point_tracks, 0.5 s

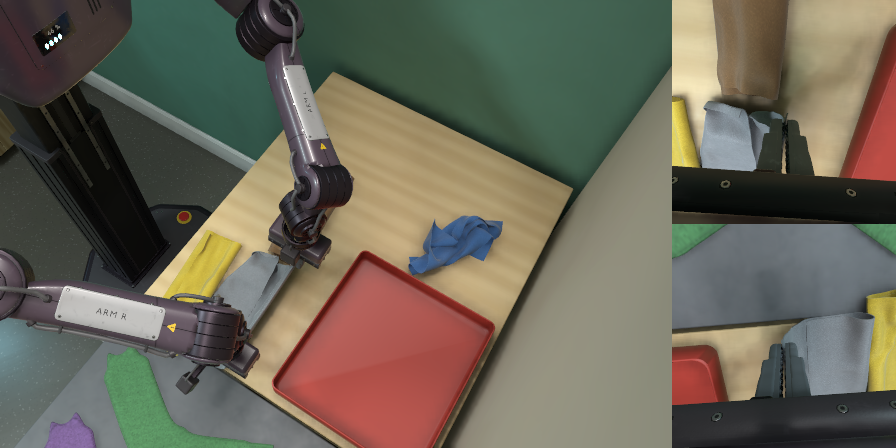R -197 252 1098, -9 44 90, -86 -49 15, 2. L -77 73 1197, -10 45 89, 86 49 -15, 3. Base. Camera 1957, 2 -48 -88
0: (223.3, 343.0, 0.991)
1: (233.2, 362.9, 1.096)
2: (223.0, 356.4, 1.100)
10: (299.5, 233.9, 1.090)
11: (301.7, 262.5, 1.195)
12: (291.7, 256.7, 1.198)
base: (0.000, 0.000, 0.000)

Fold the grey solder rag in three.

0: (208.0, 331.1, 0.982)
1: (225.0, 356.7, 1.083)
2: (216.1, 351.2, 1.088)
10: (287.1, 223.4, 1.080)
11: (297.6, 256.3, 1.181)
12: (286.5, 250.4, 1.188)
